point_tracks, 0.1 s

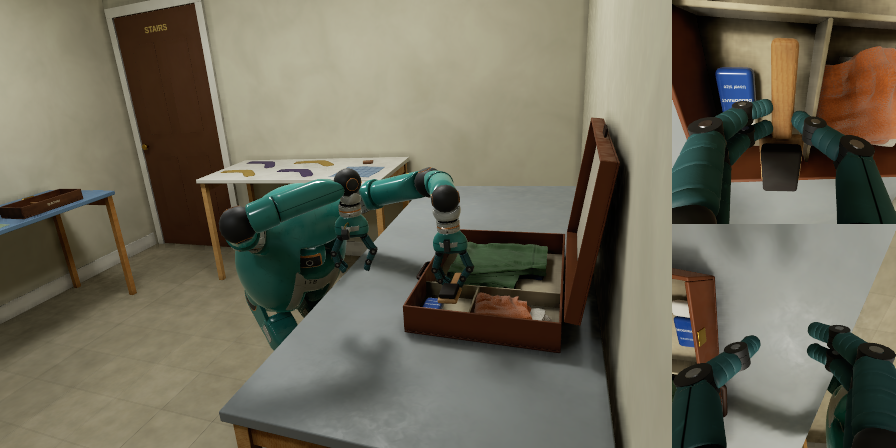R 53 113 1349, 10 94 32, -98 3 22, 46, tips 0 -32 146, 12 31 147, -12 31 146. L 322 156 1339, 17 94 28, 90 -3 -45, 17, tips 0 16 146, 12 -18 146, -12 -18 146. Base. Camera 1506, -10 -94 -31
0: (350.3, 222.9, 1.311)
1: (366.1, 264.2, 1.342)
2: (342.4, 264.4, 1.356)
3: (0.000, -0.032, 0.146)
4: (0.012, 0.031, 0.147)
5: (-0.012, 0.031, 0.146)
10: (448.8, 239.0, 1.305)
11: (460.1, 280.4, 1.330)
12: (446.7, 280.1, 1.347)
13: (0.000, 0.016, 0.146)
14: (0.012, -0.018, 0.146)
15: (-0.012, -0.018, 0.146)
base: (0.000, 0.000, 0.000)

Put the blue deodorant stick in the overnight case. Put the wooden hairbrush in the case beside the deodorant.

0: (350.4, 223.0, 1.311)
1: (366.1, 264.3, 1.342)
2: (342.5, 264.5, 1.356)
5: (-0.012, 0.031, 0.147)
10: (448.8, 246.9, 1.312)
11: (457.6, 287.9, 1.341)
12: (449.7, 287.6, 1.351)
13: (0.000, 0.000, 0.139)
14: (0.012, -0.006, 0.142)
15: (-0.012, -0.004, 0.141)
